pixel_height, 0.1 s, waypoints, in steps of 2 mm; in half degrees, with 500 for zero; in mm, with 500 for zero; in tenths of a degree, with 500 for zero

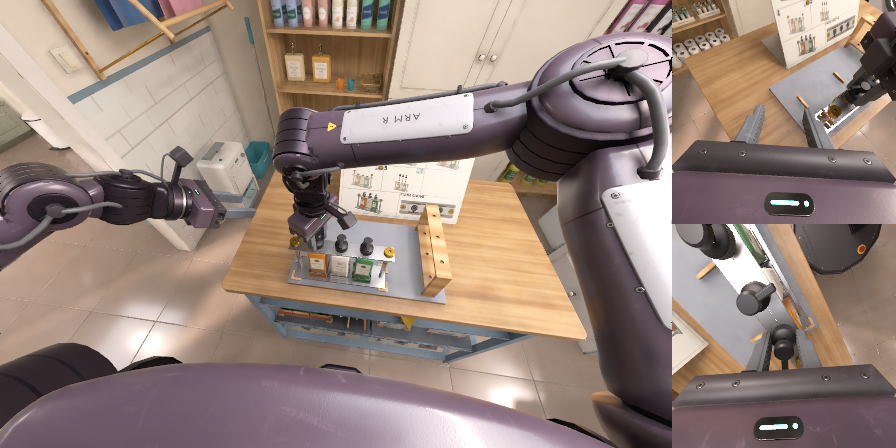R -45 455 305, 0 100 0, -57 0 -82, 31. L -216 387 355, 57 64 52, 67 0 -74, 50. Base. Camera 1511, 0 79 61, 100 0 0

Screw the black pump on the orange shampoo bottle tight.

R316239528500532500494 L242204562 B500500500
